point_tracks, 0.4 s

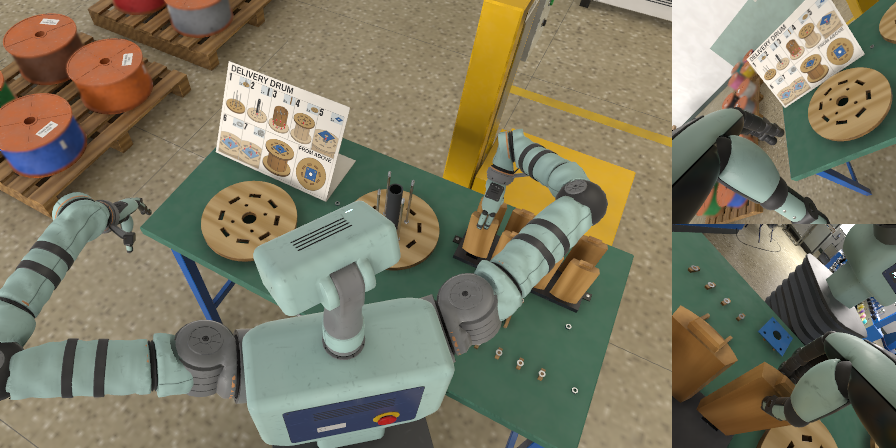R 382 -7 1340, 2 58 82, -50 71 -49, 14, tips 13 26 104, 17 53 105, 4 54 105. L -431 12 1151, 2 57 82, -16 81 -56, 81, tips 13 10 103, 18 -89 104, 3 -90 105. Base. Camera 1289, -1 -57 -82
0: (496.9, 190.7, 1.242)
1: (488.2, 215.5, 1.349)
2: (483.4, 225.2, 1.332)
3: (0.013, 0.026, 0.104)
4: (0.017, 0.053, 0.105)
5: (0.004, 0.054, 0.105)
10: (117.7, 194.4, 1.052)
11: (128.4, 247.8, 1.122)
12: (145.5, 210.0, 1.179)
13: (0.013, 0.010, 0.103)
14: (0.018, -0.089, 0.104)
15: (0.003, -0.090, 0.105)
base: (0.000, 0.000, 0.000)

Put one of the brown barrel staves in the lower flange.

0: (472.8, 192.7, 1.239)
1: (465.4, 219.7, 1.341)
2: (461.4, 224.8, 1.332)
3: (0.015, 0.045, 0.097)
4: (0.017, 0.040, 0.100)
5: (0.003, 0.049, 0.103)
10: (117.6, 194.5, 1.052)
11: (128.3, 247.9, 1.122)
12: (145.4, 210.1, 1.179)
